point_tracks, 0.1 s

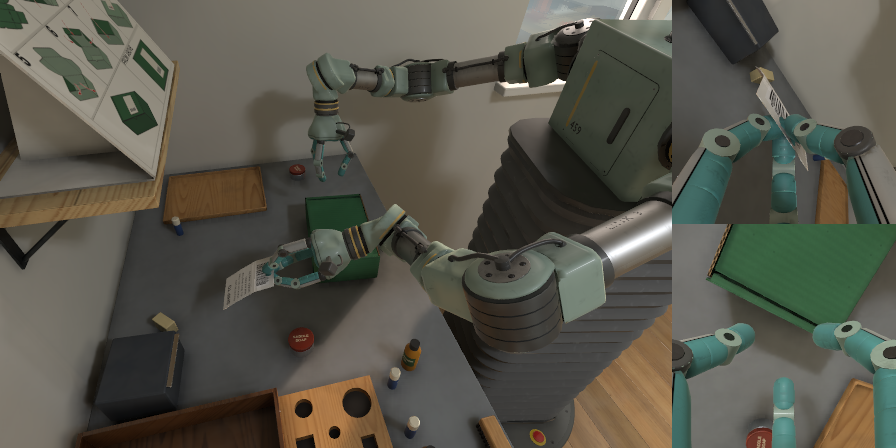R -21 -137 975, 1 88 47, -99 7 -11, 50, tips 0 -33 147, 29 17 147, -28 16 147. L -120 88 697, -94 32 9, -30 -67 -68, 0, tips 0 8 147, 5 -3 147, -6 -4 146. Base. Camera 696, 2 -74 -67
0: (325.9, 124.6, 0.918)
1: (340.3, 170.0, 0.978)
2: (313.8, 171.5, 0.971)
3: (0.000, -0.033, 0.147)
4: (0.029, 0.017, 0.147)
5: (-0.028, 0.016, 0.147)
10: (331.4, 249.7, 0.686)
11: (268.8, 266.9, 0.690)
12: (273.2, 273.2, 0.704)
13: (0.000, 0.008, 0.147)
14: (0.005, -0.003, 0.147)
15: (-0.006, -0.004, 0.146)
base: (0.000, 0.000, 0.000)

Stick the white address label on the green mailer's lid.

0: (326.0, 124.6, 0.918)
1: (340.4, 170.0, 0.978)
2: (313.8, 171.5, 0.971)
4: (0.028, 0.017, 0.147)
5: (-0.028, 0.017, 0.147)
10: (346.9, 231.1, 0.720)
11: (286.8, 247.0, 0.723)
12: (291.4, 254.6, 0.739)
13: (0.000, -0.006, 0.139)
14: (-0.013, 0.007, 0.135)
15: (0.009, 0.005, 0.135)
